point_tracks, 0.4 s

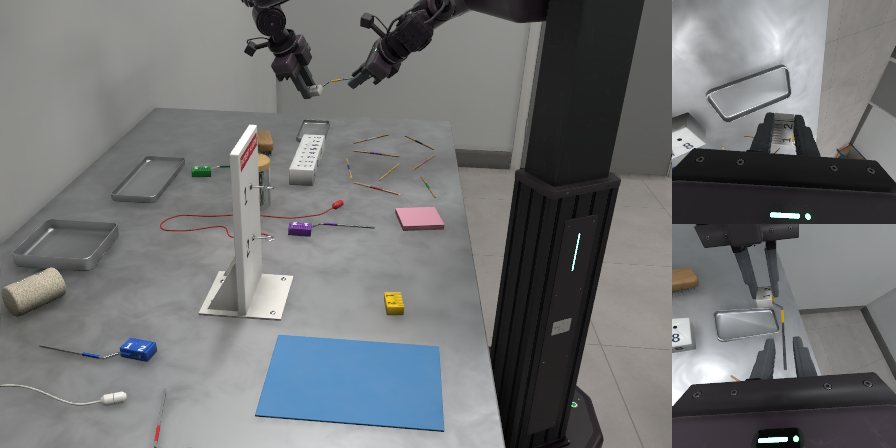R 47 -345 1625, -58 32 75, 31 -77 56, 22. L -67 -327 1662, 40 64 66, 31 -77 56, 24. Base. Camera 563, 2 -89 -45
0: (386.9, 52.2, 1.535)
1: (352.2, 83.6, 1.613)
2: (357.4, 72.1, 1.637)
10: (285.6, 48.4, 1.583)
11: (310.6, 82.4, 1.675)
12: (304.5, 94.4, 1.650)
base: (0.000, 0.000, 0.000)

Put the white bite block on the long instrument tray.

0: (409.1, 43.1, 1.512)
1: (373.7, 76.4, 1.591)
2: (378.6, 65.0, 1.615)
10: (282.3, 48.8, 1.578)
11: (305.9, 86.6, 1.662)
12: (302.7, 92.1, 1.651)
